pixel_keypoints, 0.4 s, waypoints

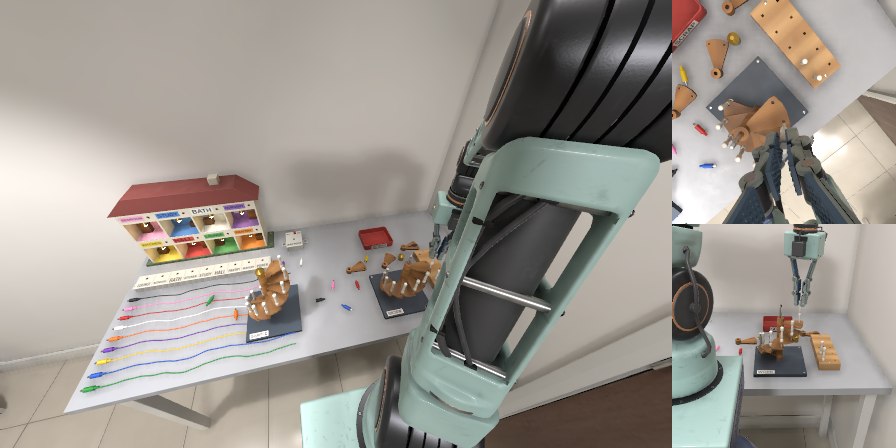R 288 79 638, 0 74 67, 97 17 -19, 8. Base. Camera 730, 0 -74 -67

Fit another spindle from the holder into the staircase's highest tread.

R613494505595541502602542504 B499500500
